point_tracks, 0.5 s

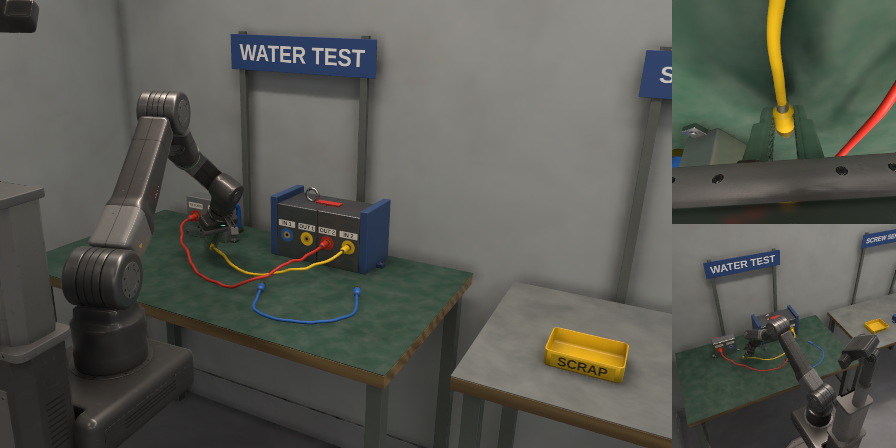R -384 63 1917, -34 71 62, -75 20 -63, 17. Base. Camera 712, 2 -95 -32
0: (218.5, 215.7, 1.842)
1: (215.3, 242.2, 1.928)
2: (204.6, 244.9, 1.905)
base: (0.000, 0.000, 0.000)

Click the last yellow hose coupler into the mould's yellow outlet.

0: (241.1, 207.7, 1.780)
1: (243.2, 236.0, 1.867)
2: (236.4, 236.4, 1.862)
